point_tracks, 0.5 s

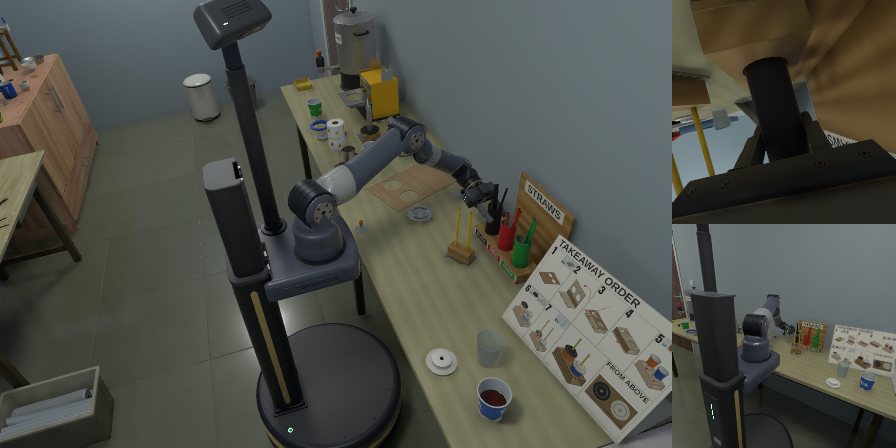R 540 -26 1598, 44 78 -44, 90 -35 28, 47. Base. Camera 1938, -11 -77 -63
0: (475.4, 188.5, 1.651)
1: (487.7, 218.8, 1.588)
2: (503.7, 212.0, 1.607)
base: (0.000, 0.000, 0.000)

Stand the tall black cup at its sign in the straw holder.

0: (475.3, 190.5, 1.656)
1: (487.5, 220.8, 1.594)
2: (503.3, 214.1, 1.612)
